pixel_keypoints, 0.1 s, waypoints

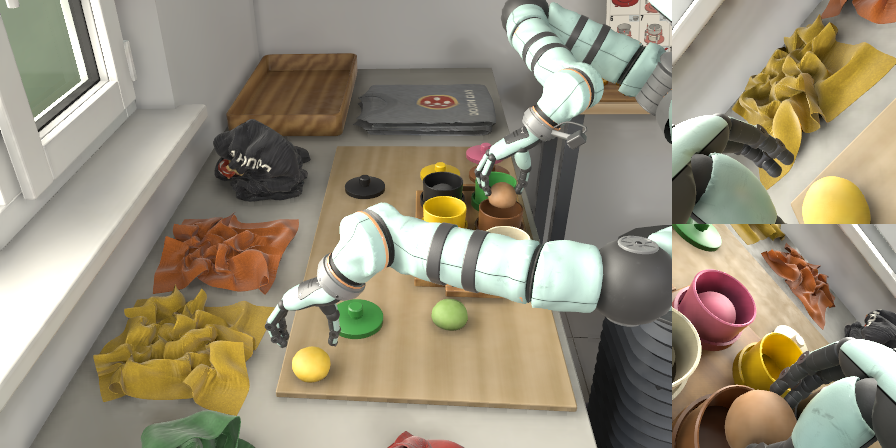R 296 -63 1146, 5 84 53, -99 -2 12, 39, tips 13 13 104, 20 65 105, 5 64 106. L -39 159 904, 5 85 53, 99 2 -12, 56, tips 13 -5 104, 20 -74 106, 5 -74 105. Base. Camera 690, -5 -85 -53

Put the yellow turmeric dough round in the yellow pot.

R669367509676459509651459507t500508499i500499500m500495499 L467583514498686514448682513t500500500i500500500m500500500 B500500500
